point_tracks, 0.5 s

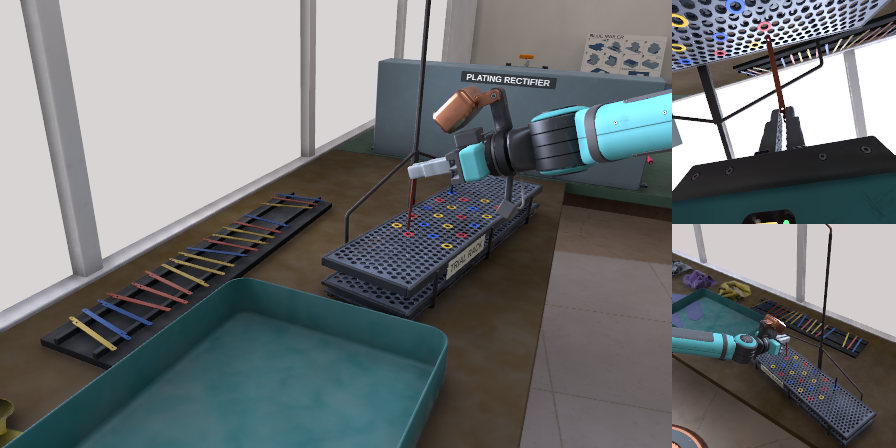R 134 -87 863, -81 12 58, -52 31 -79, 7. Base. Camera 438, 2 -92 -39
0: (489.9, 155.0, 0.793)
1: (421.0, 167.5, 0.874)
2: (414.2, 171.5, 0.852)
base: (0.000, 0.000, 0.000)

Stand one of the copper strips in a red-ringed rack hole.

0: (485.8, 176.0, 0.805)
1: (418.5, 186.9, 0.886)
2: (411.9, 191.5, 0.865)
